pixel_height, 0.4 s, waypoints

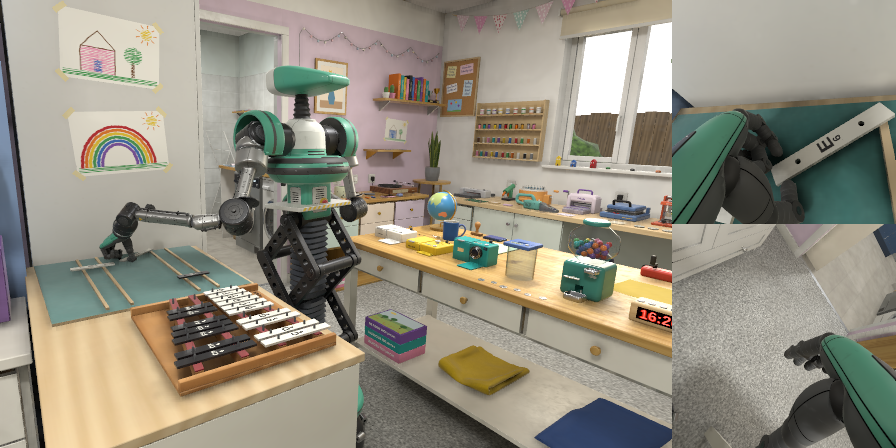R -193 379 2002, 27 96 -5, -74 24 63, 96, tips 15 -12 123, 21 106 124, 4 106 125, -13 107 122, -28 104 102. L -704 436 1382, 9 96 25, 93 1 -37, 17, tips 17 -25 107, 17 -69 108, 6 -44 74, -10 -40 65, -21 -40 58. Base. Camera 442, 1 20 98, 100 -3 0

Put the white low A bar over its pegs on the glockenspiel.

R292215064501499500500t500500500 L122250044500501500499t501501500i500500500m500500500r500500500l500501501 B500500499
